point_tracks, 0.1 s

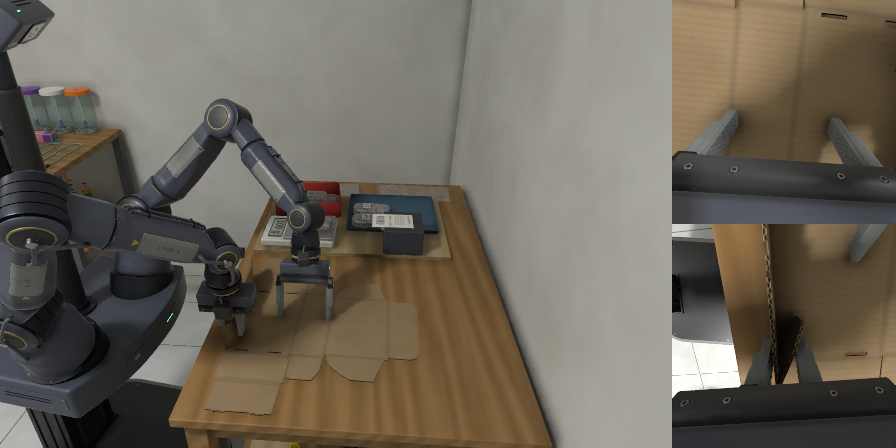R -221 225 1041, 0 79 62, 100 5 -6, 23. L -74 204 1129, -3 99 15, -100 -4 8, 102. Base. Camera 741, 0 -88 -48
0: (224.7, 288.0, 0.967)
1: (222.8, 326.6, 1.043)
2: (242.3, 327.7, 1.040)
10: (304.4, 260.2, 1.111)
11: (277.8, 308.9, 1.134)
12: (329.2, 311.7, 1.124)
base: (0.000, 0.000, 0.000)

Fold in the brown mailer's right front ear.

0: (222.8, 286.7, 0.972)
1: (225.5, 324.8, 1.048)
2: (238.4, 325.4, 1.046)
10: (302.5, 267.7, 1.118)
11: (276.1, 316.1, 1.140)
12: (327.5, 318.7, 1.131)
